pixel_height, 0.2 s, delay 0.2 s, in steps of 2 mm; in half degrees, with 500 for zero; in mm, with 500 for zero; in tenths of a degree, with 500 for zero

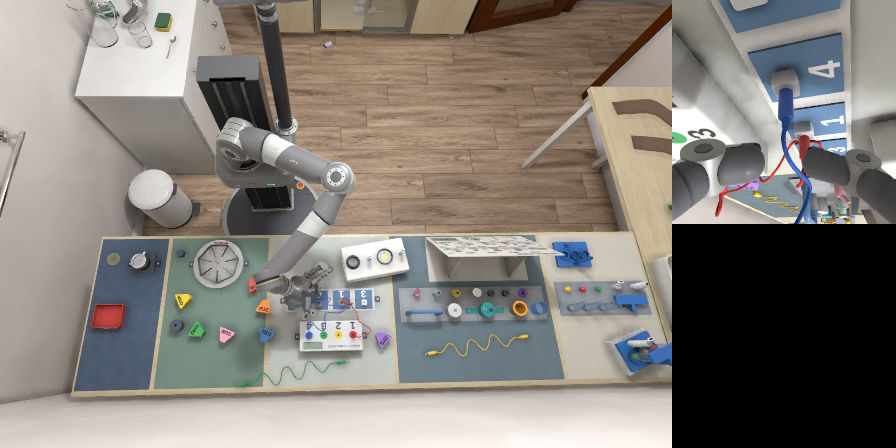R -32 1412 180, 56 82 -14, 28 -3 96, 24, tips 0 -25 158, 30 125 157, 0 22 160, -30 125 157. Base. Camera 2279, 3 94 33, 100 -3 0

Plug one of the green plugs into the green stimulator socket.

R306304460500471501499t500499500i500499500m500500500r500500500 B500500500
